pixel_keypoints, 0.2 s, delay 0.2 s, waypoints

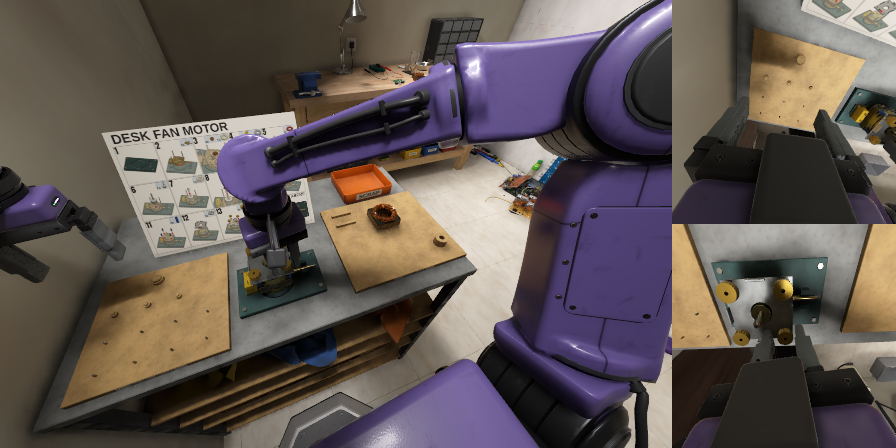R -100 75 435, 1 70 72, 88 -34 33, 31. L -415 59 360, 0 70 72, 92 -28 27, 94. Base. Head -23 46. Camera 477, 0 -70 -72

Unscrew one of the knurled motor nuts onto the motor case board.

R435490498435553527460558472 L163467499 B500500500 E504501
